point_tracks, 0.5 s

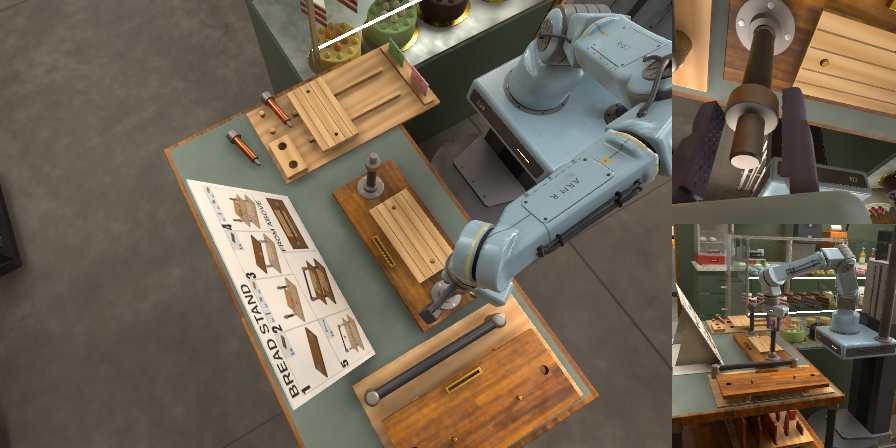R 213 103 689, 4 32 95, -87 -46 19, 41. Base. Camera 853, -5 -32 -95
0: (470.4, 265.7, 0.575)
1: (466.4, 287.4, 0.683)
2: (435.8, 271.2, 0.695)
base: (0.000, 0.000, 0.000)

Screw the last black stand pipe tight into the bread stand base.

0: (471.8, 278.2, 0.570)
1: (465.4, 281.1, 0.687)
2: (438.2, 298.6, 0.679)
